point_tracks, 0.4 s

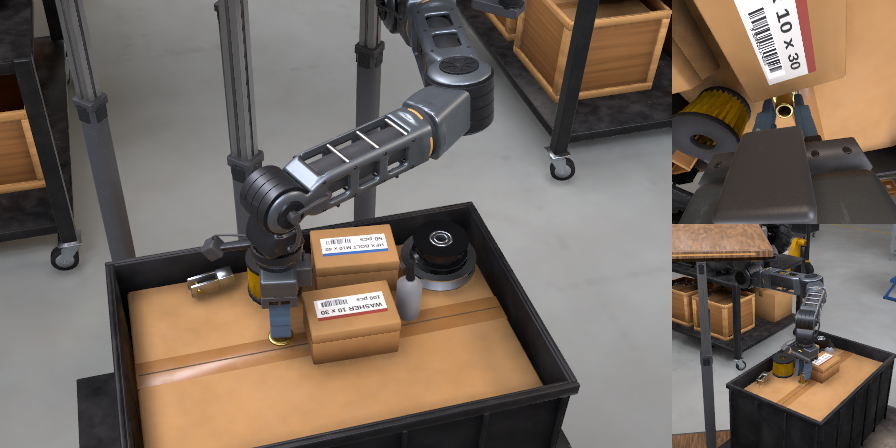R -81 138 1271, -1 76 66, 9 65 -75, 29. Camera 2028, 0 -76 -65
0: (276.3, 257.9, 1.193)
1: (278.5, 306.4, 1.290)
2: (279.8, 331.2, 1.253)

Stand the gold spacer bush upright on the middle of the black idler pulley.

0: (275.3, 230.9, 1.162)
1: (278.0, 289.8, 1.248)
2: (278.5, 300.0, 1.233)
